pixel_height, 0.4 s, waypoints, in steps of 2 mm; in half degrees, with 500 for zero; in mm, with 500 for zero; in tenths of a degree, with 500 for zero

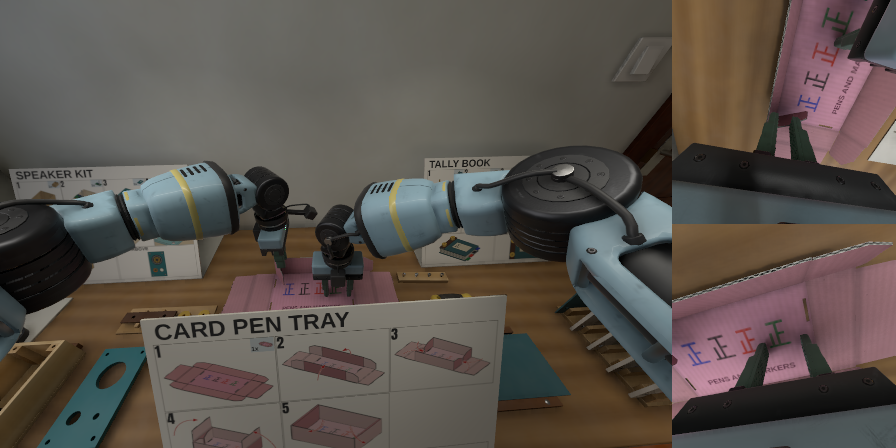R 4 487 337, 0 100 0, 100 0 1, 46. L -139 429 390, 0 100 1, 4 1 -100, 17. Base. Camera 1280, 0 63 78, 100 0 0

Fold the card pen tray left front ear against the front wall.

R337292392500500499501 L256278431500500500483 B500500500
